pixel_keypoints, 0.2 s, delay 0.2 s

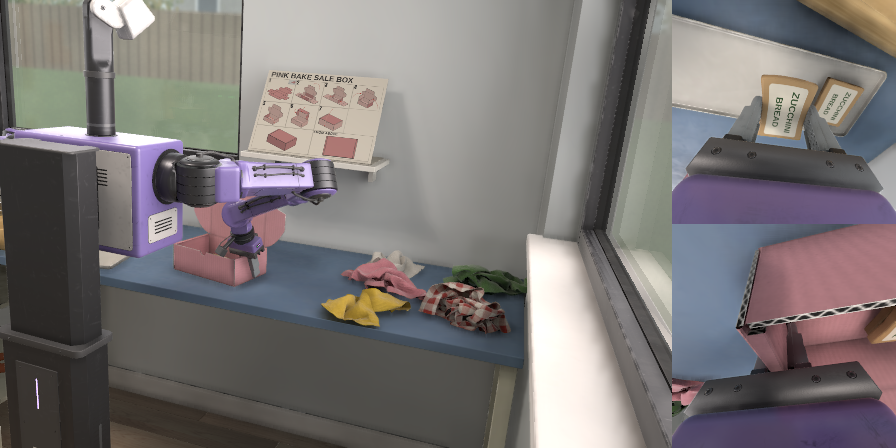R -254 143 1773, 12 83 55, -87 -17 46, 13. L -715 -9 1998, -7 96 25, 9 -25 96, 58. Base. Camera 629, 7 -96 -25

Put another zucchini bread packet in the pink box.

R408521500419570501413568499 L298442488301491486296498491 B500500500
